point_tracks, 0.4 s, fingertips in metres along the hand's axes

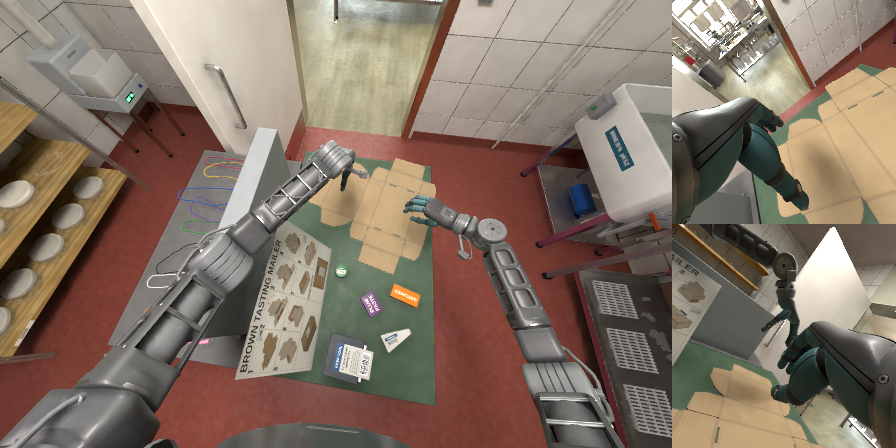R 249 -32 746, -52 -3 86, -63 -66 -40, 26, tips 15 27 124, 21 67 125, 4 67 125, -12 68 122. L 38 -175 785, 1 39 92, -26 89 -38, 96, tips 15 12 123, 21 -106 124, 4 -106 125, -13 -107 122. Base. Head 5 66. Camera 1739, 0 -41 -91
0: (443.3, 212.8, 0.643)
1: (413.1, 217.9, 0.755)
2: (406.3, 208.5, 0.736)
3 thumb: (0.015, 0.027, 0.124)
4 index: (0.021, 0.067, 0.125)
5 middle: (0.004, 0.067, 0.125)
6 ring: (-0.012, 0.068, 0.122)
10: (347.0, 149.3, 0.674)
11: (341.6, 186.8, 0.763)
12: (349.7, 160.2, 0.807)
13 thumb: (0.015, 0.012, 0.123)
14 index: (0.021, -0.106, 0.124)
15 middle: (0.004, -0.106, 0.125)
16 ring: (-0.013, -0.107, 0.122)
base: (0.000, 0.000, 0.000)
head: (0.081, 1.152)

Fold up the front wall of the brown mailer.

0: (443.7, 212.5, 0.643)
1: (413.5, 217.6, 0.754)
2: (406.7, 208.3, 0.736)
10: (347.4, 148.8, 0.674)
11: (342.0, 186.4, 0.763)
12: (350.0, 159.7, 0.806)
base: (-0.009, -0.118, 0.076)
